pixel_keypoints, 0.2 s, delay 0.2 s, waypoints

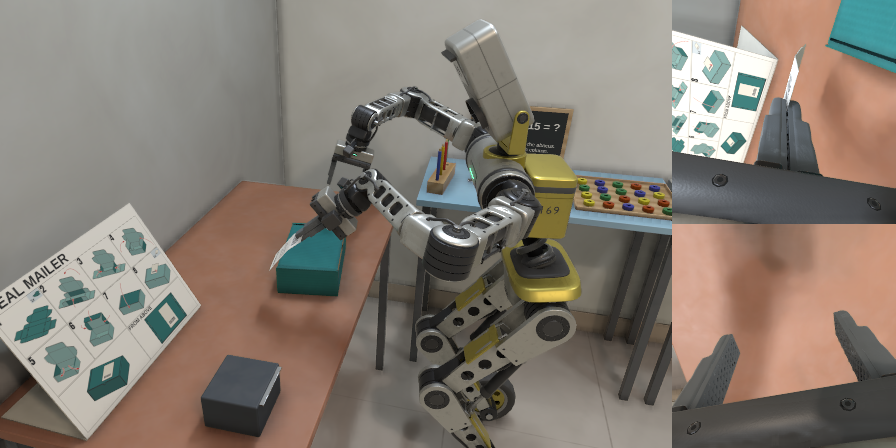R 25 -119 1603, -26 84 48, -96 -27 -4, 80. L -79 25 1254, -78 51 36, 62 73 30, 0. Base. Camera 1565, 0 -88 -47

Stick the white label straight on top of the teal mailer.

R519384500524446500491432500 L507453566472496562467487562 B500500500
